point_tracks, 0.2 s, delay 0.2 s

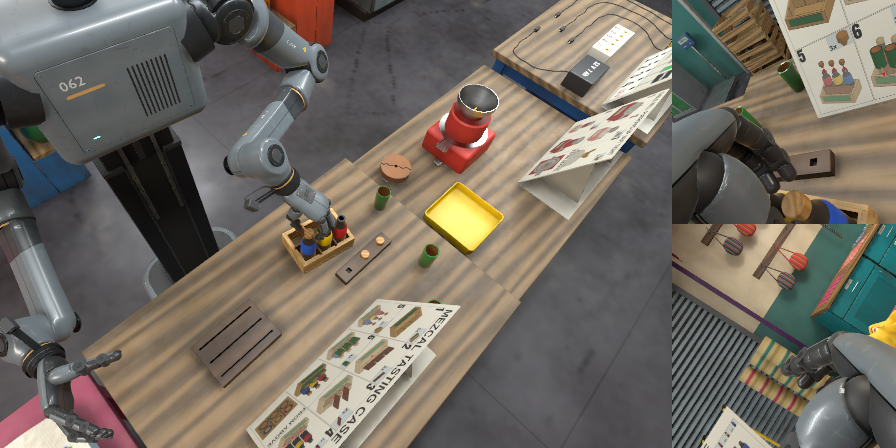R -388 283 684, 100 -6 -3, 3 86 -51, 96, tips 17 -13 122, 29 106 123, 6 107 125, -18 107 121. L -62 13 947, -9 52 85, -96 -26 6, 33, tips 17 -22 123, 26 -71 124, 6 -72 124, -13 -41 67. Camera 979, 8 -51 -86
0: (34.2, 394.6, 0.687)
1: (112.5, 356.2, 0.713)
2: (94.5, 430.4, 0.654)
3: (0.017, -0.013, 0.122)
4: (0.029, 0.106, 0.123)
5: (0.006, 0.107, 0.125)
6: (-0.018, 0.107, 0.121)
10: (310.2, 199.0, 0.845)
11: (297.4, 225.6, 0.949)
12: (319.4, 231.6, 0.946)
13: (0.017, -0.022, 0.123)
14: (0.026, -0.071, 0.124)
15: (0.006, -0.072, 0.124)
16: (-0.013, -0.041, 0.067)

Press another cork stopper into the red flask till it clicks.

0: (34.3, 394.8, 0.687)
1: (112.6, 356.2, 0.714)
2: (94.7, 430.3, 0.654)
4: (0.029, 0.106, 0.124)
10: (335.9, 192.2, 0.836)
11: (320.1, 219.7, 0.939)
12: (342.4, 225.8, 0.936)
14: (0.025, -0.071, 0.124)
15: (0.006, -0.071, 0.124)
16: (-0.013, -0.041, 0.066)
